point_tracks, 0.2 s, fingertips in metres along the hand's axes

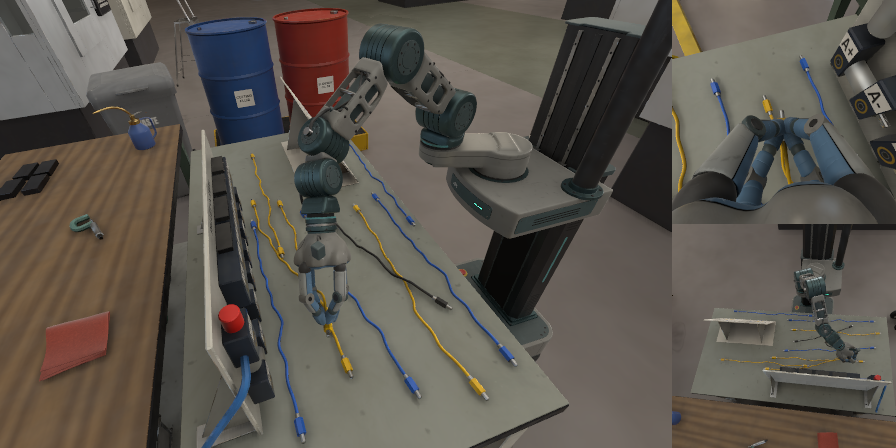R -20 174 635, 5 100 3, -69 1 73, 0, tips 0 -6 157, 10 0 158, 0 13 160, -14 0 160. Base. Camera 632, -6 -76 -65
0: (321.6, 251.2, 0.632)
1: (328.4, 314.0, 0.628)
2: (321.5, 312.0, 0.643)
3 thumb: (0.000, -0.006, 0.157)
4 index: (0.010, 0.000, 0.158)
5 middle: (0.000, 0.013, 0.160)
6 ring: (-0.014, 0.000, 0.160)
base: (0.000, 0.000, 0.000)

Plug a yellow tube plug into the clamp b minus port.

0: (327.5, 239.6, 0.643)
1: (327.8, 301.3, 0.641)
2: (322.1, 298.7, 0.658)
3 thumb: (0.000, 0.020, 0.139)
4 index: (-0.029, 0.000, 0.127)
5 middle: (0.000, -0.030, 0.126)
6 ring: (0.030, 0.000, 0.126)
